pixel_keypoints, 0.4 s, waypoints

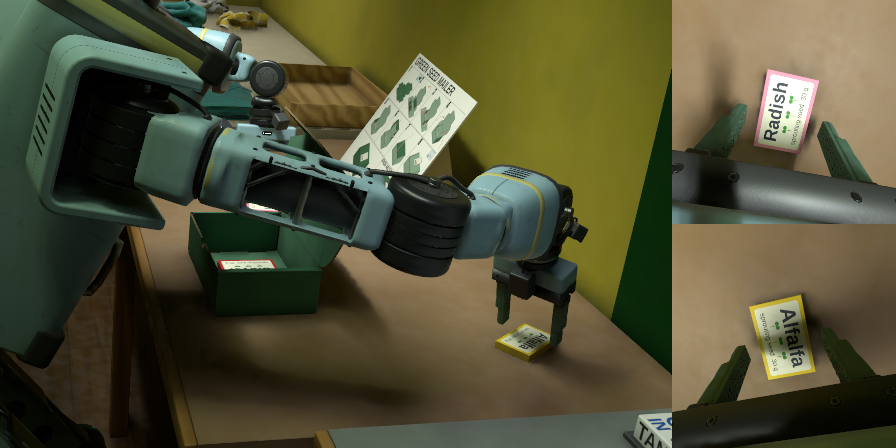R 287 151 1456, 3 85 52, 77 31 -56, 78. L -141 -68 1882, -7 99 12, -99 -5 -16, 78. Base. Camera 660, 12 -93 -36

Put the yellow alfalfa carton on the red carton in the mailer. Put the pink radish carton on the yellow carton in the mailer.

R696568508662649507719686508 L429368501401459501451464501
